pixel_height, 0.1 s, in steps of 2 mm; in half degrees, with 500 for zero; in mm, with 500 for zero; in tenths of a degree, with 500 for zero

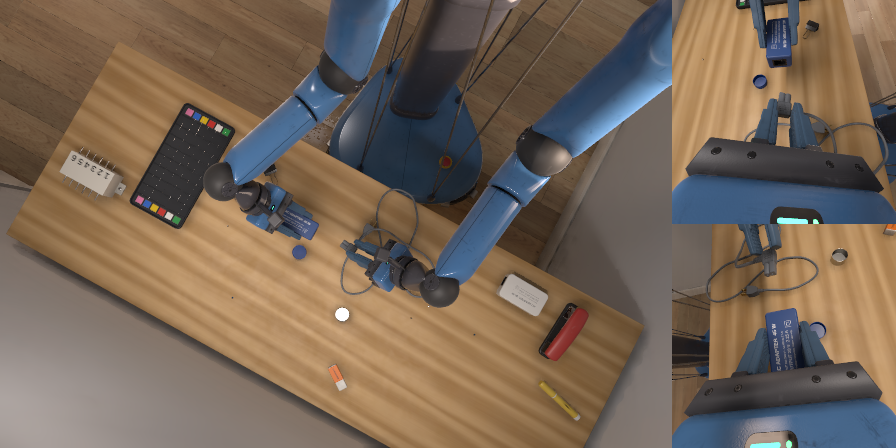R -81 1061 57, 61 72 -33, -48 0 -88, 44. L 48 1047 -4, -68 67 31, 59 23 78, 21. Base. Camera 1960, 0 100 5, 100 0 0

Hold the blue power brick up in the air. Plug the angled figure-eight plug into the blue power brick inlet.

R299223450500500500490 L345246454526488501479 B500500500
